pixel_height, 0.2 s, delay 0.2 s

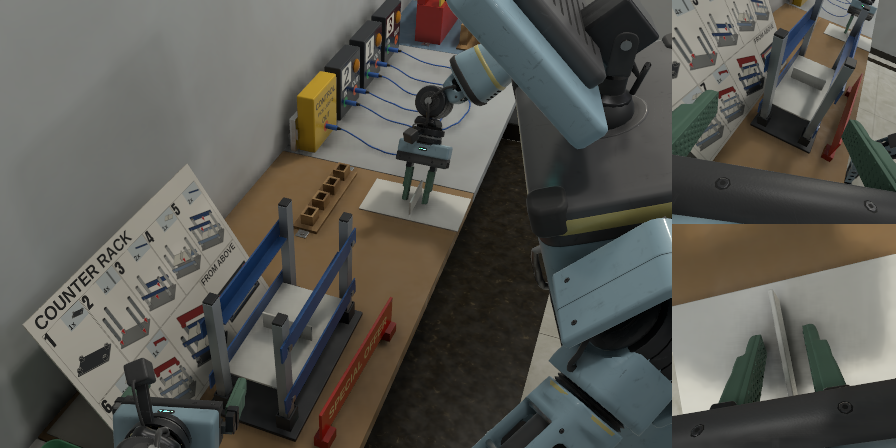R 169 963 1308, -18 87 -47, -93 0 37, 34. L -183 723 588, 7 40 91, 100 1 -8, 110. Base. Camera 986, 0 62 78, 100 1 0

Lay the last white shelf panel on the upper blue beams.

R415197021500500500466 L191386264 B500500500
